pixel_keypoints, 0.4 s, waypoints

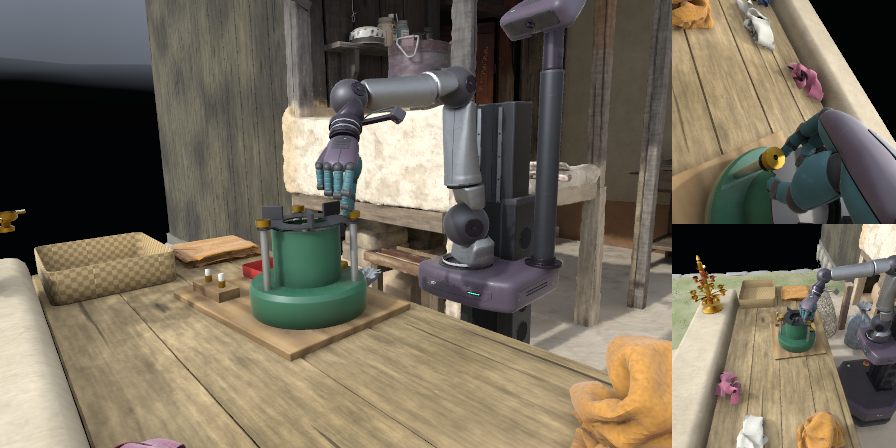R 24 -30 862, 3 98 19, -21 19 -96, 14, tips 15 28 124, 14 71 126, 6 43 74, -10 40 66, -21 39 60. Base. Camera 347, -4 -98 -19

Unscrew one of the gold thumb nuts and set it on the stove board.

R514379488517475485515479492t500503500i501491500m500500500r500500500l500500500 B500500500
